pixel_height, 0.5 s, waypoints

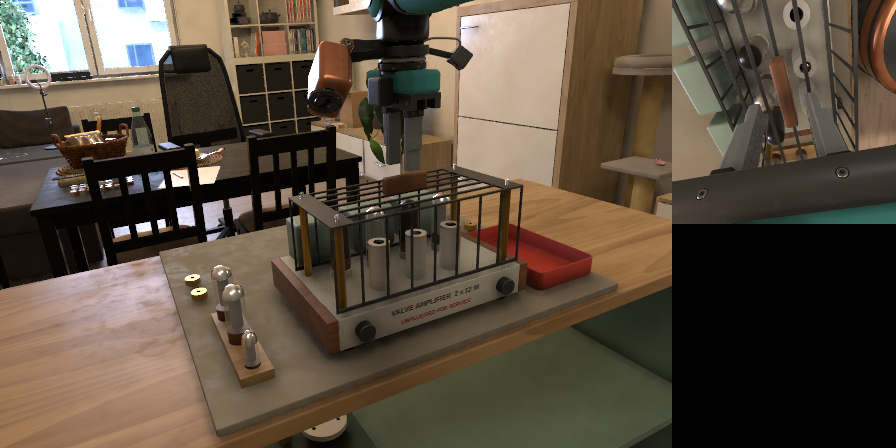R 86 153 668, -1 100 0, 43 0 -90, 38. Camera 399, -2 35 94, 100 6 0

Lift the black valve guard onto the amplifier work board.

R404180213500500499500
